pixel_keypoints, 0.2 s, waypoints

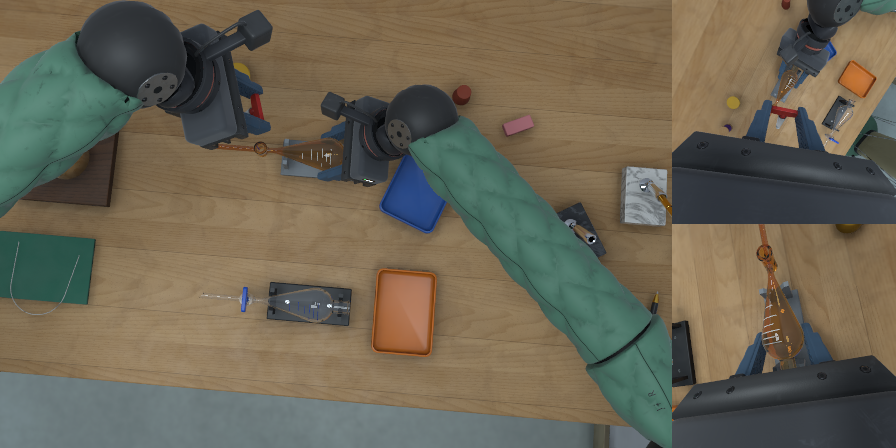R -11 -100 948, -55 12 83, 8 -98 19, 48. L -94 -132 732, 37 5 93, 22 97 -14, 34. Camera 971, 0 -11 -99

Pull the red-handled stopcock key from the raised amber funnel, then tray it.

R540371500489439498495357502 L358287500422354501414300499
